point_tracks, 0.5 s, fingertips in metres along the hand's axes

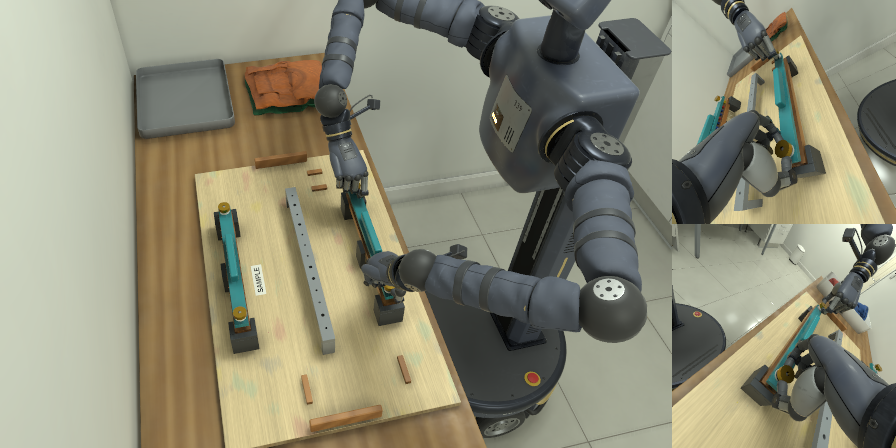R 43 -79 1466, -1 67 75, 41 68 -60, 10, tips 17 29 106, 18 64 108, 6 45 62, -10 43 56, -22 42 51. L 107 137 1275, -1 67 74, 47 66 -59, 11, tips 18 -29 106, 18 -64 108, 7 -45 63, -10 -42 56, -22 -42 51. Base. Camera 1143, 1 -67 -75
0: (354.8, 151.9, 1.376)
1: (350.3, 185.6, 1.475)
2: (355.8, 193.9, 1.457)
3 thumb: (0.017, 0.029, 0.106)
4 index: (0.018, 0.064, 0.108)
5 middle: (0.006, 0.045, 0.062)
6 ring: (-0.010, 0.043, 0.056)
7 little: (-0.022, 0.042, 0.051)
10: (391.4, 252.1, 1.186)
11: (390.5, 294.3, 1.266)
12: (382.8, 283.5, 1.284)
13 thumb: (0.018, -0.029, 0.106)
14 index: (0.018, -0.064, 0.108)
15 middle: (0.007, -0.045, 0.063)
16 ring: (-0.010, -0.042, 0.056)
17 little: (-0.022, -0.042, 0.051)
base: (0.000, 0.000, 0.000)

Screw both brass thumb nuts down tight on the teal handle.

0: (354.4, 151.5, 1.378)
1: (352.1, 186.5, 1.474)
2: (352.8, 192.4, 1.460)
3 thumb: (0.017, 0.034, 0.104)
4 index: (0.019, 0.056, 0.105)
5 middle: (0.006, 0.045, 0.063)
7 little: (-0.021, 0.042, 0.051)
10: (391.9, 251.9, 1.186)
11: (387.8, 292.4, 1.269)
12: (386.2, 284.5, 1.282)
13 thumb: (0.017, -0.031, 0.104)
14 index: (0.019, -0.058, 0.105)
15 middle: (0.007, -0.044, 0.063)
17 little: (-0.021, -0.041, 0.051)
